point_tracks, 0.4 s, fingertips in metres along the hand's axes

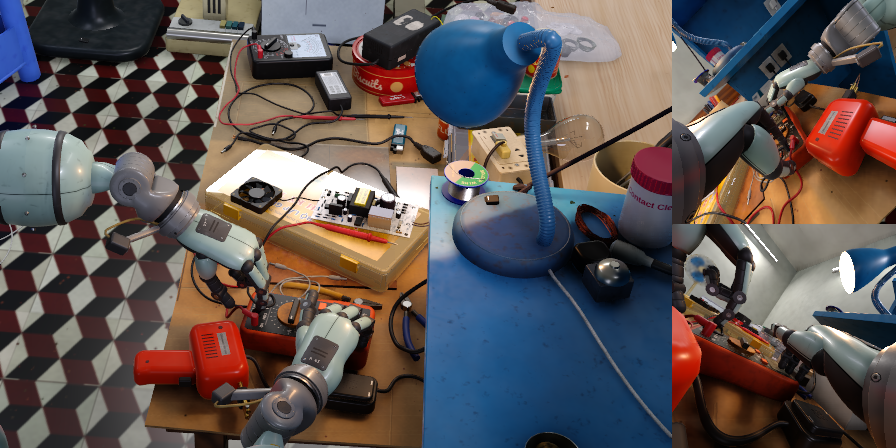R 6 155 1400, 27 15 95, 38 -92 4, 0, tips 65 91 85, 23 60 117, 6 63 123, -13 58 117. L -122 102 1419, 19 75 64, -95 -3 32, 17, tips 15 -25 124, 15 -69 126, 7 -44 75, -10 -41 66. Camera 1029, 6 -78 -62
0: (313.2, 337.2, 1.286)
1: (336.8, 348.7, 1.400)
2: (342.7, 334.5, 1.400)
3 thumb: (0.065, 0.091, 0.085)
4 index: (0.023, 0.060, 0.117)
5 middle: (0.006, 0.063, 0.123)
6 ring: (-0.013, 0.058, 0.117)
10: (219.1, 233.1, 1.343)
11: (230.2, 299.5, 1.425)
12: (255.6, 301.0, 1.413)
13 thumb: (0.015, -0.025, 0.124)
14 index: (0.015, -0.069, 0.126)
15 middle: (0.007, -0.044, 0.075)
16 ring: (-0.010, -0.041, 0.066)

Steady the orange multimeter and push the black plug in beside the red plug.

0: (315.1, 339.5, 1.289)
1: (338.2, 351.6, 1.403)
2: (344.2, 337.4, 1.404)
4 index: (0.022, 0.061, 0.117)
5 middle: (0.005, 0.061, 0.123)
6 ring: (-0.012, 0.056, 0.117)
10: (218.7, 241.3, 1.353)
11: (231.7, 307.4, 1.433)
12: (246.5, 308.7, 1.426)
13 thumb: (0.015, -0.024, 0.125)
14 index: (0.017, -0.054, 0.122)
15 middle: (0.006, -0.043, 0.074)
